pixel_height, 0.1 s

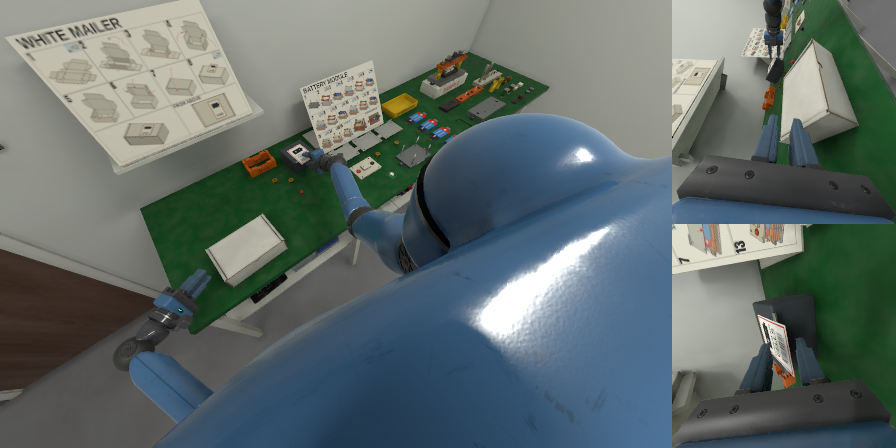R -127 719 766, -59 47 66, 32 88 -35, 34. L -406 669 211, 32 24 91, 18 93 -31, 19. Base. Camera 800, 0 86 51, 100 0 0

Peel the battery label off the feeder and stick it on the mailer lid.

R307158082500500500466 L202275132500500500481 B500500500
